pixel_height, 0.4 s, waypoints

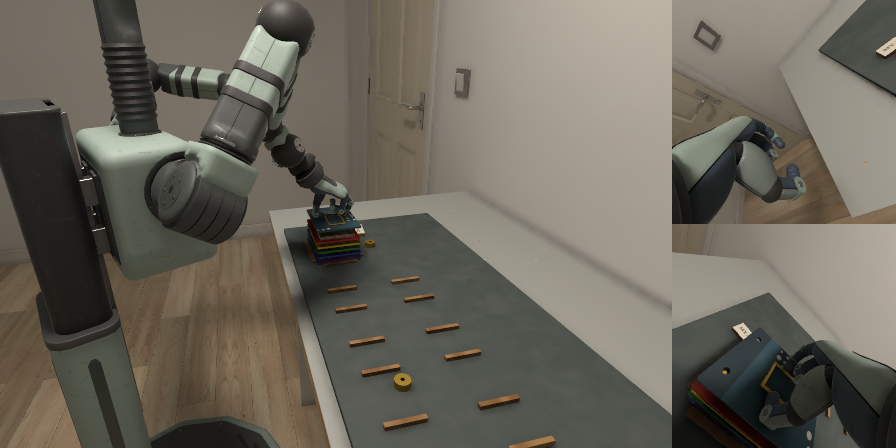R -14 375 928, -2 99 11, 98 -1 22, 22, tips 14 15 91, 14 61 92, 5 38 53, -8 36 47. L -150 333 1227, 1 100 0, -89 1 -46, 15, tips 14 -20 91, 14 -59 92, 5 -36 62, -8 -34 55. Base. Camera 469, -1 39 92, 100 2 0

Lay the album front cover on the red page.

R332218091500500500485t500510496i502489496r500500500 L287166136t500500500m500500500r500500499 B500500500
